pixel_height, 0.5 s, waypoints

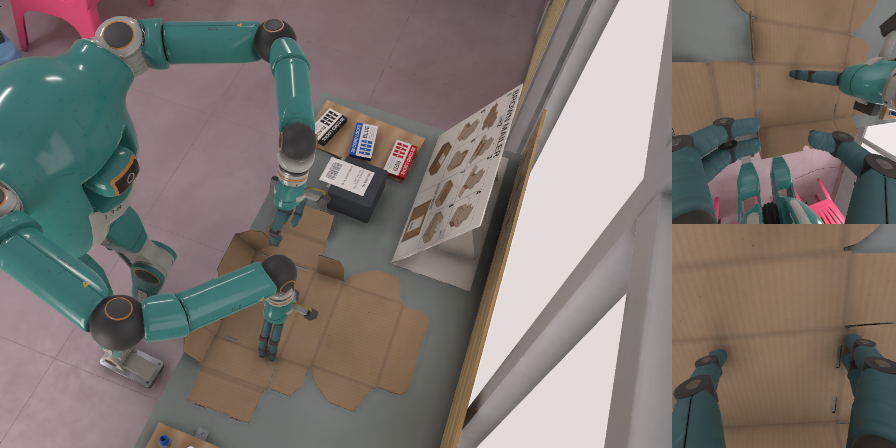R -41 1341 583, 1 100 -1, -36 0 -93, 126, tips 0 -74 146, 12 74 146, -12 74 147. L -41 1204 734, -11 95 -29, -33 -31 -89, 46, tips 0 32 130, 12 -31 131, -12 -31 130. Base. Camera 1358, 5 84 53, 100 -6 0

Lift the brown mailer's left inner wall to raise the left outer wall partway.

R279325000500501501489t500500500i500499501m500487504 L288205089512498496499t500500500i500500500m500500500 B500500500
